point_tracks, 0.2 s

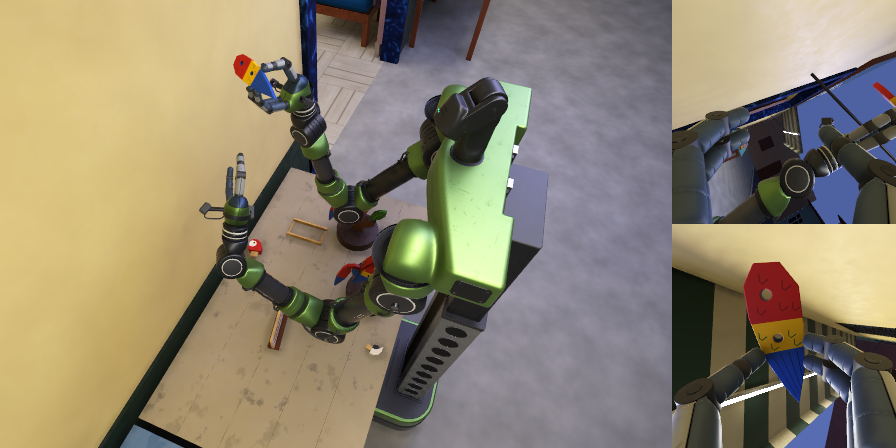R -157 -301 836, -53 3 -85, -48 81 33, 35, tips 0 -27 145, 12 26 146, -12 26 146. L -246 -143 993, -5 -96 26, 38 -26 -89, 67, tips 0 43 145, 12 -41 146, -12 -42 146. Base. Camera 1366, 2 -58 -82
0: (295.4, 93.7, 0.937)
1: (266.0, 67.4, 0.826)
2: (255.0, 91.9, 0.845)
3: (0.000, -0.027, 0.145)
4: (0.012, 0.026, 0.146)
5: (-0.012, 0.026, 0.146)
10: (235.5, 211.7, 0.962)
11: (239.3, 158.7, 0.954)
12: (233.8, 172.2, 1.032)
13: (0.000, 0.043, 0.145)
14: (0.012, -0.041, 0.146)
15: (-0.012, -0.042, 0.146)
base: (0.000, 0.000, 0.000)

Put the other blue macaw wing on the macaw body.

0: (300.5, 85.5, 0.925)
1: (277.8, 65.4, 0.809)
2: (267.7, 82.6, 0.823)
3: (0.000, -0.017, 0.142)
4: (0.012, 0.017, 0.145)
5: (-0.012, 0.017, 0.145)
10: (236.3, 211.9, 0.961)
11: (243.2, 159.2, 0.953)
12: (237.5, 172.1, 1.032)
14: (0.012, -0.042, 0.146)
